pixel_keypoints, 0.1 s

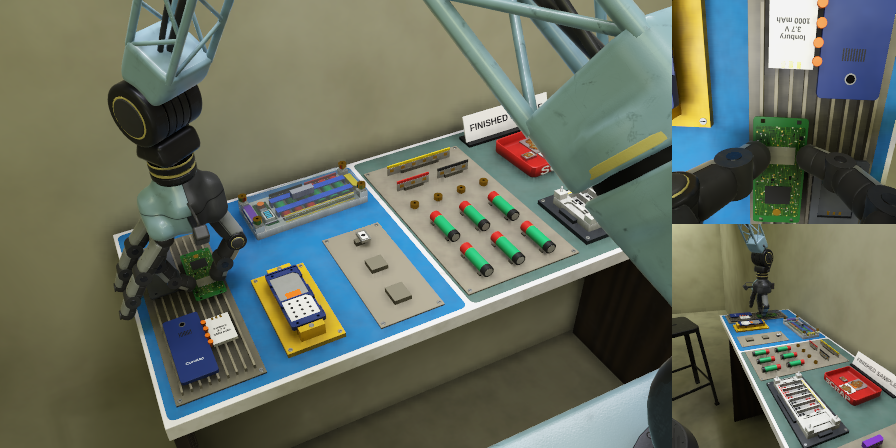R -195 72 953, 7 78 62, -92 30 -27, 20, tips 0 -23 175, 30 112 167, 0 20 178, -30 111 167. Base. Camera 670, -7 -78 -62

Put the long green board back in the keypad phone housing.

R347458485374554484356562488t500502499i500499500m500497499r500500500 B500500500
